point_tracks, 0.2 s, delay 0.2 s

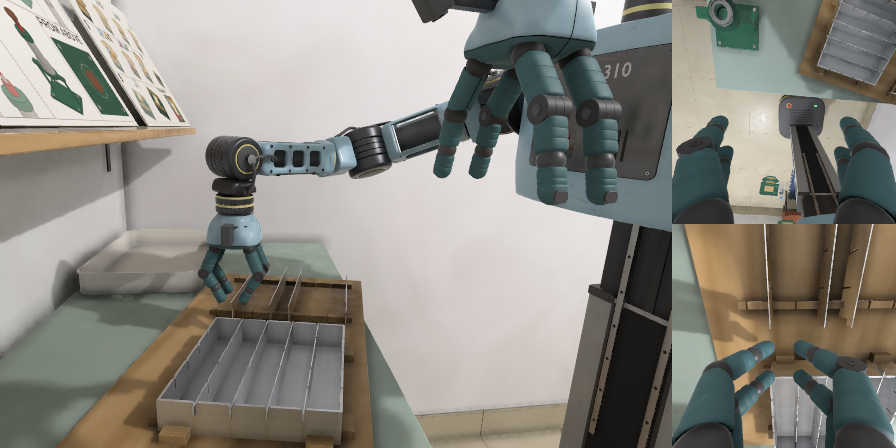R -168 112 682, -5 98 22, 100 5 -2, 19, tips 19 -17 131, 19 18 131, -19 18 131, -19 -18 131. L 132 -40 312, -5 97 22, -25 -23 94, 112, tips 19 66 131, 19 -66 131, -19 -66 131, -19 66 131. Base. Camera 354, 5 -97 -22
0: (234.0, 219.8, 0.656)
1: (223.0, 289.3, 0.682)
2: (246.2, 290.5, 0.681)
3: (0.019, -0.017, 0.131)
4: (0.019, 0.018, 0.131)
5: (-0.019, 0.018, 0.131)
6: (-0.019, -0.018, 0.131)
10: (531.4, -1.5, 0.285)
11: (460.3, 162.8, 0.374)
12: (577.0, 182.3, 0.250)
13: (0.019, 0.066, 0.131)
14: (0.019, -0.066, 0.131)
15: (-0.019, -0.066, 0.131)
16: (-0.019, 0.066, 0.131)
base: (0.000, 0.000, 0.000)

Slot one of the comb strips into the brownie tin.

0: (242.1, 207.5, 0.757)
1: (231.8, 268.2, 0.784)
2: (252.5, 269.4, 0.783)
3: (0.019, -0.018, 0.131)
10: (531.2, -1.4, 0.285)
11: (460.2, 162.8, 0.374)
12: (576.8, 182.2, 0.250)
